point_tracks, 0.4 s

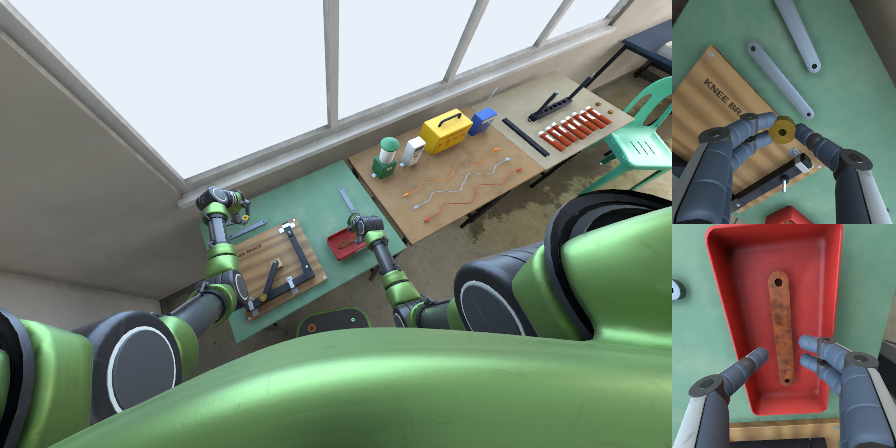R 87 52 1028, 0 44 90, 49 78 -38, 33, tips 0 -26 146, 12 24 146, -12 25 147. L -399 -31 984, -1 48 88, 30 -84 46, 18, tips 0 18 144, 12 -16 145, -12 -18 145. Base. Camera 1827, 0 -44 -90
0: (356.4, 222.8, 0.920)
1: (351.0, 229.7, 1.038)
2: (357.1, 239.0, 1.018)
3: (0.000, -0.026, 0.146)
4: (0.012, 0.024, 0.146)
5: (-0.012, 0.025, 0.147)
10: (233.7, 200.6, 0.878)
11: (246.3, 212.5, 0.993)
12: (242.1, 219.6, 0.975)
13: (0.000, 0.018, 0.144)
14: (0.012, -0.016, 0.145)
15: (-0.012, -0.018, 0.145)
base: (0.000, 0.000, 0.000)

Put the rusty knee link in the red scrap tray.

0: (365.4, 217.1, 0.901)
1: (357.9, 225.6, 1.017)
2: (366.5, 233.5, 1.000)
4: (0.012, 0.025, 0.146)
5: (-0.012, 0.025, 0.146)
10: (233.7, 200.5, 0.878)
11: (245.5, 213.8, 0.989)
12: (242.9, 218.2, 0.978)
13: (0.000, -0.004, 0.134)
14: (0.012, 0.002, 0.137)
15: (-0.012, 0.001, 0.137)
